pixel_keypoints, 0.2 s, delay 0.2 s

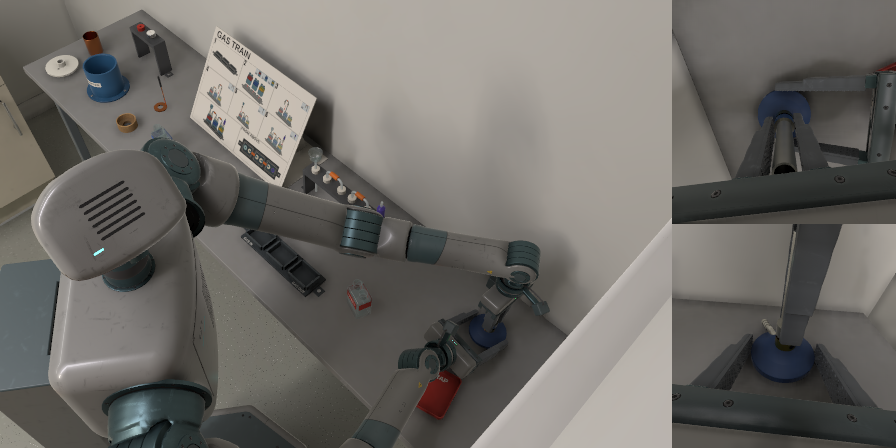R 364 255 1483, 73 -18 66, 59 65 -47, 89. L 370 230 1450, -1 59 81, -76 52 -39, 28. Base. Camera 2207, 1 -59 -81

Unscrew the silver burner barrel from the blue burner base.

R620679500634635499663679502 L667605502646654499664632504 B500500500
